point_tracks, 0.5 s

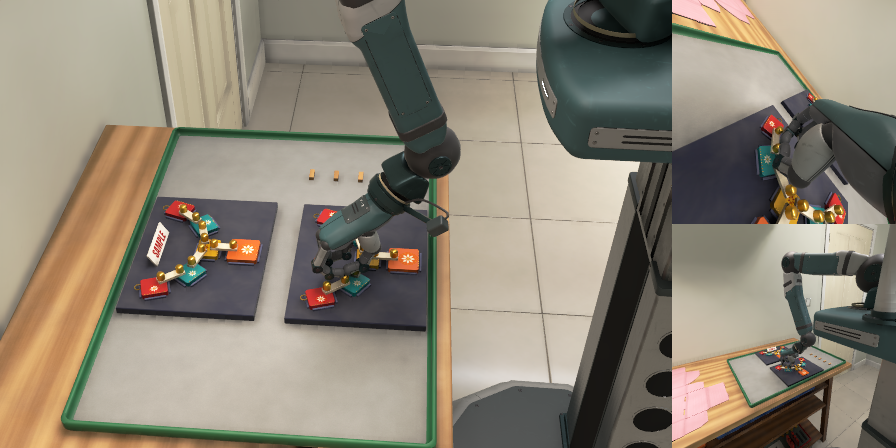R 8 78 1292, -7 76 64, -98 8 -20, 0, tips 17 39 102, 20 52 104, 6 40 64. Base. Camera 945, -1 -75 -66
0: (347.0, 212.9, 1.215)
1: (347.2, 275.6, 1.294)
2: (333.8, 276.9, 1.290)
3: (0.017, 0.039, 0.102)
4: (0.020, 0.052, 0.104)
5: (0.006, 0.040, 0.064)
base: (0.000, 0.000, 0.000)

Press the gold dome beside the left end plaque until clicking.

0: (321.6, 219.0, 1.199)
1: (331.5, 280.1, 1.280)
2: (318.0, 282.7, 1.277)
3: (0.017, 0.040, 0.102)
4: (0.020, 0.051, 0.104)
